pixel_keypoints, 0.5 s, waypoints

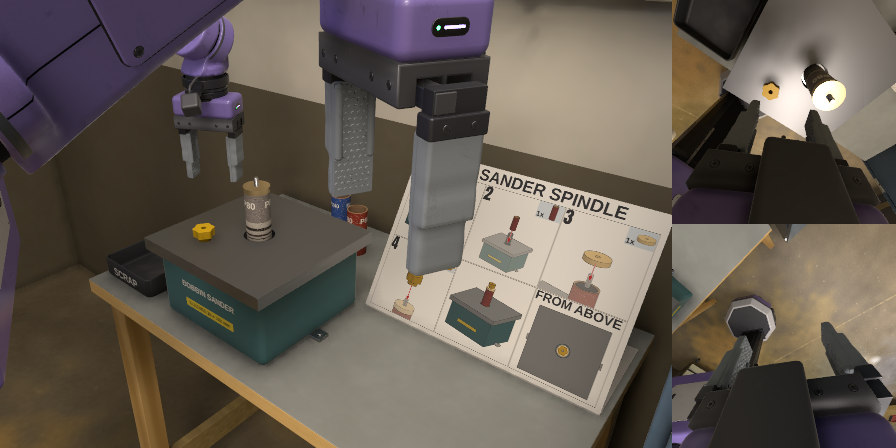R 30 -10 340, -1 89 46, 39 42 -82, 94. L -194 -86 931, 0 89 46, 97 10 -20, 62. Base. Camera 624, 1 -89 -46

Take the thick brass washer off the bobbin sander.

R564149500513424500605542500 L415324524440440510401423534 B500500500
